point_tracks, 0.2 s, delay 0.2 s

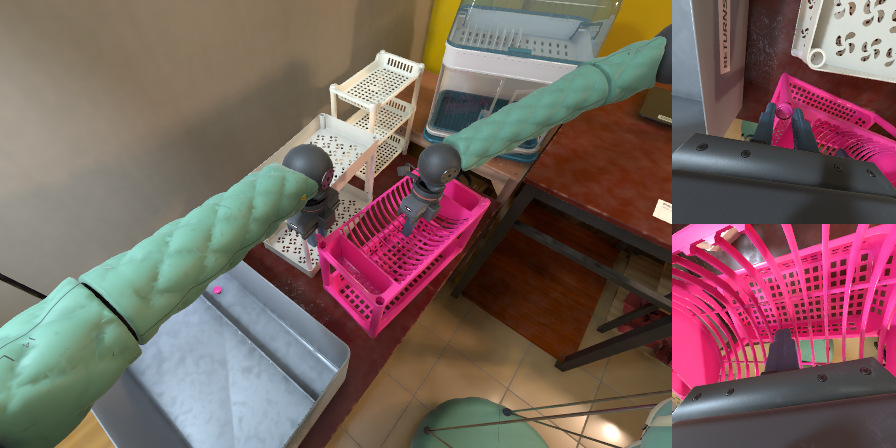R 186 17 807, -16 70 70, 72 -40 57, 0. L -42 28 701, 3 58 82, 62 -65 44, 24. Base. Camera 904, -3 -58 -82
0: (423.1, 194.5, 0.723)
1: (404.1, 231.3, 0.801)
2: (408.7, 228.1, 0.812)
10: (311.5, 201.8, 0.603)
11: (322.5, 228.9, 0.710)
12: (310.1, 241.9, 0.691)
base: (0.000, 0.000, 0.000)

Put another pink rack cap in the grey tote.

0: (422.2, 199.0, 0.732)
1: (404.1, 235.0, 0.811)
2: (408.7, 231.8, 0.822)
10: (264.6, 198.9, 0.592)
11: (279.4, 230.4, 0.694)
12: (273.0, 236.5, 0.685)
